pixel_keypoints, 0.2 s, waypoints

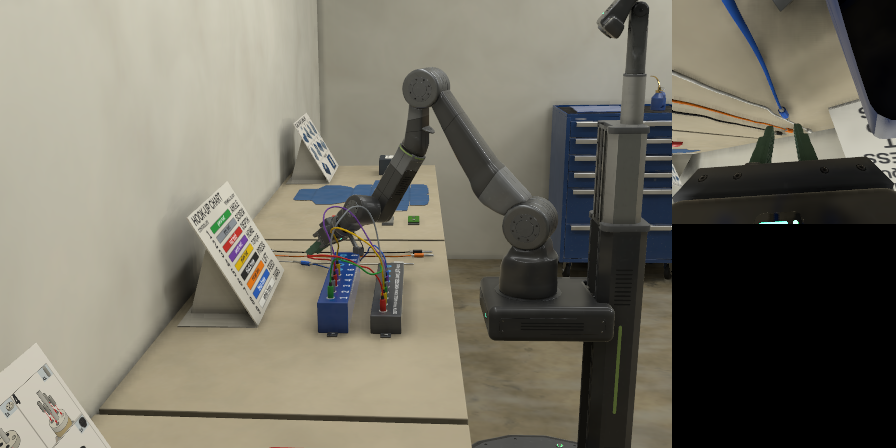R -61 76 2258, -58 51 63, -63 21 -75, 28. Base. Camera 1487, -2 -97 -25

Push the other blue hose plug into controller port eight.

R499510504480539504469545504 B500500500
